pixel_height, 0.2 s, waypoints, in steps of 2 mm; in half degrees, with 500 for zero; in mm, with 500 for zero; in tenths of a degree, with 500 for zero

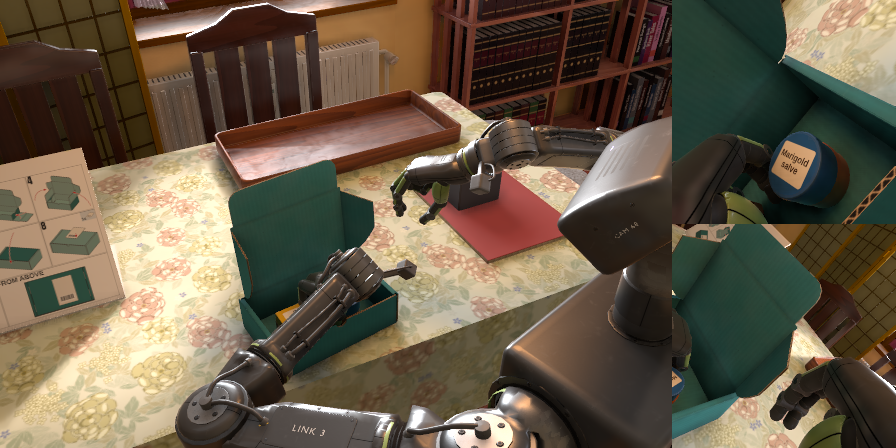R 111 620 889, -25 96 12, -87 -28 40, 28, tips 15 25 124, 24 68 126, 7 69 125, -10 40 66, -21 39 60. L -50 774 782, -15 99 -1, 37 4 -93, 33, tips 12 -25 123, 23 -76 125, 6 -70 124, -10 -40 62, -21 -40 56. Base. Camera 1544, -3 58 81, 100 5 0

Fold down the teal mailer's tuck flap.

R402194484501512502500t500500500i500501500m499500500r500499501l501500500 L327325379506505496501t503502501i501503500m500498501r500500498l500499498 B500500500
